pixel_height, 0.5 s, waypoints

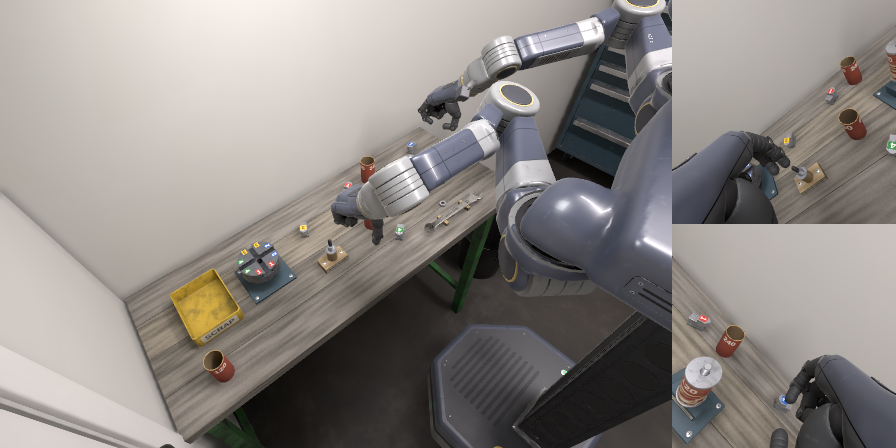R 214 615 835, 0 100 0, -77 0 63, 16, tips 17 25 106, 17 69 108, 7 43 74, -10 40 66, -21 39 59. L 0 585 481, 0 100 0, 58 0 -81, 65, tips 15 -7 124, 24 -87 125, 6 -87 125, -9 -40 66, -22 -39 60. Base. Camera 800, -7 76 64, 100 9 0

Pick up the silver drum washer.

R410148170500483499501t500500500i500500500m500500500r500500500l500500500 L362226215500500500499t500500500i500500500m500500500r500500500l501500500 B500500500
